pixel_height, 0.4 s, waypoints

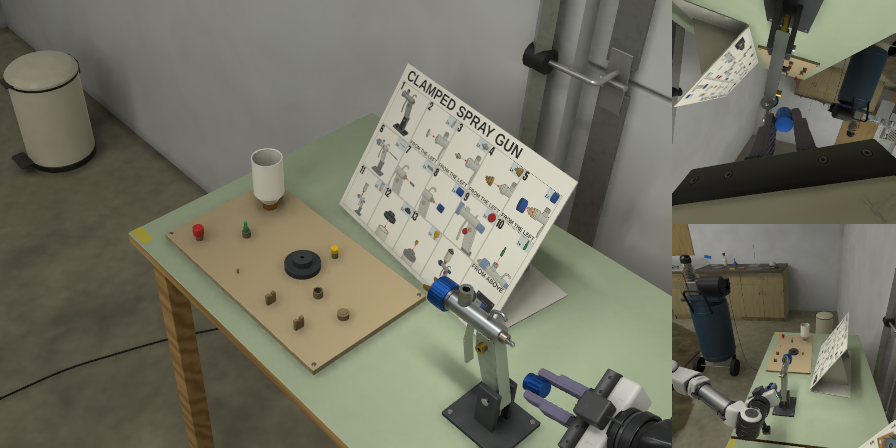R 256 857 677, -59 29 75, -60 46 -65, 23. Base. Camera 1030, 0 65 76, 100 1 0

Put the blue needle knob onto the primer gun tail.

R542370178541492501491 B500500500
